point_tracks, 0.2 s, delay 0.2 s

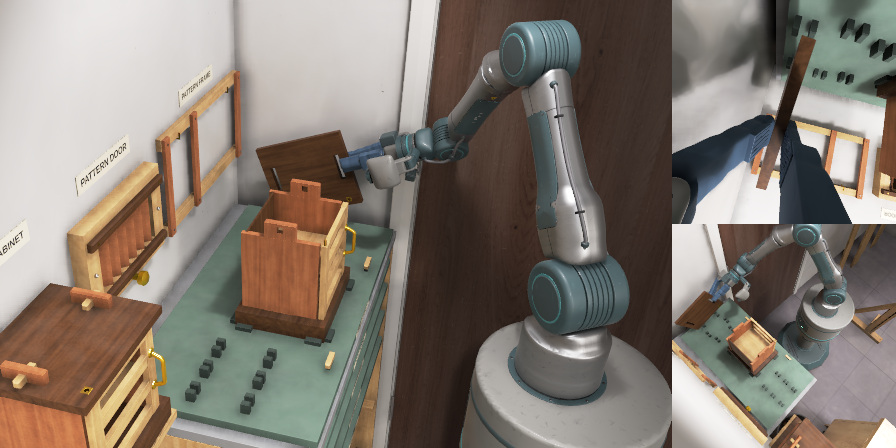R 25 -137 1722, -89 18 41, -29 47 -84, 14. Base. Camera 967, 5 -85 -52
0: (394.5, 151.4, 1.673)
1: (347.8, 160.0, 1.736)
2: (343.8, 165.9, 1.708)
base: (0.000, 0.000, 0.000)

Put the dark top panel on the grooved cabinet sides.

0: (378.8, 124.1, 1.652)
1: (337.2, 145.5, 1.720)
2: (334.6, 149.0, 1.704)
